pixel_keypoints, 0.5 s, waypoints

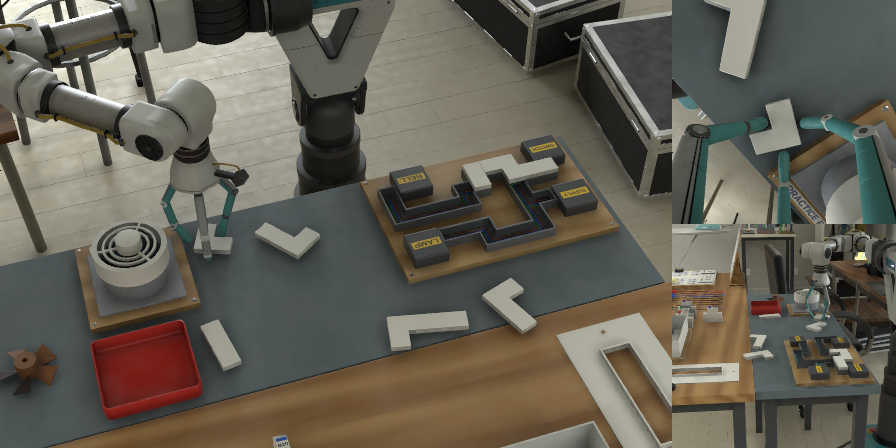R -224 30 1922, 3 71 70, -75 48 -45, 50, tips 0 -31 200, 27 16 200, -28 16 200. Camera 1372, -3 -72 -70

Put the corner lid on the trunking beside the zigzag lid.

R362448500379516497360533503t500510498i490494498m511494498
